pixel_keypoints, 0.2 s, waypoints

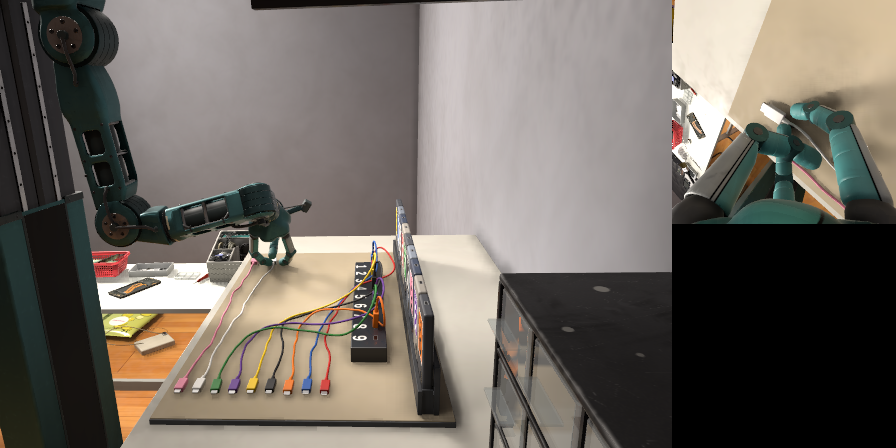R -141 78 1225, 5 73 68, -4 68 -73, 27, tips 0 30 107, 15 9 153, -16 9 153. Base. Camera 436, -3 -96 -27

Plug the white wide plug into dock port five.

R433487499441534497439553501t500500500i500500500m500500500 B500500500
